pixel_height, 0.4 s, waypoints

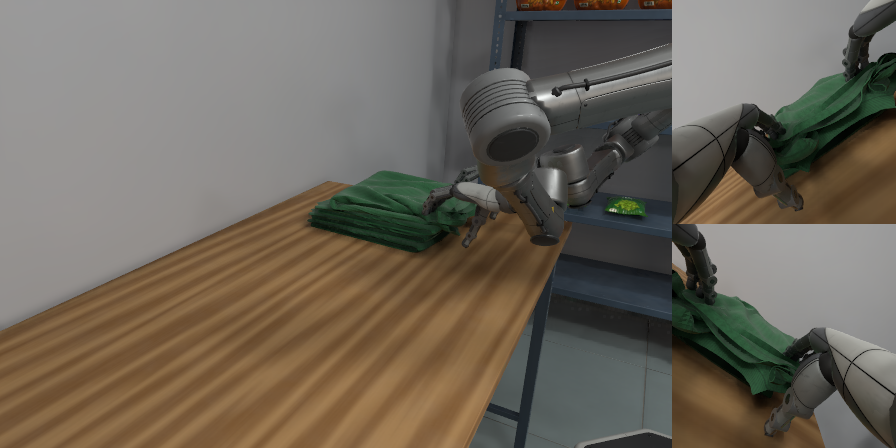R 352 415 1236, -43 86 26, -74 -51 44, 96, tips 9 -5 135, 25 107 136, 6 108 136, -11 106 131. L 254 414 1072, -40 86 32, 67 51 -54, 94, tips 10 3 134, 25 -107 136, 6 -107 136, -12 -105 131. Base. Camera 475, 0 36 93, 100 0 0

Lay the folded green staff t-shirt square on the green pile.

R471201056505500508492t501503499i500494500m500493500r500495500 L446224057506500506493t500498500i500505499m500507500r500504500 B500500500
